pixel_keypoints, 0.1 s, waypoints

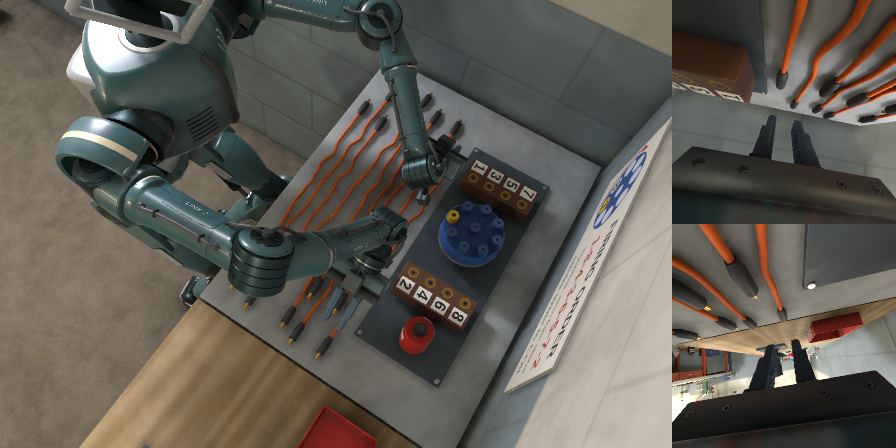R -2 184 1087, -46 86 23, 84 50 -20, 22. L 255 -172 1262, 44 -35 83, -83 -52 21, 22. Base. Camera 1139, 3 -42 -90

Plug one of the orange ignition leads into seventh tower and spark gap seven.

R527564502 L597407501
